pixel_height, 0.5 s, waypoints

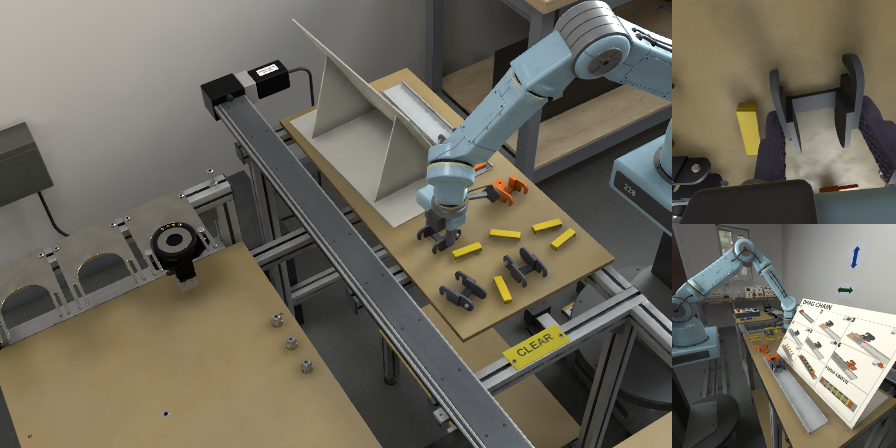R 133 1247 1120, 0 100 0, -58 0 82, 50. Base. Camera 1272, -5 73 68, 100 7 0

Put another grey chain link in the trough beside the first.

R457221065500498500490 B500500500
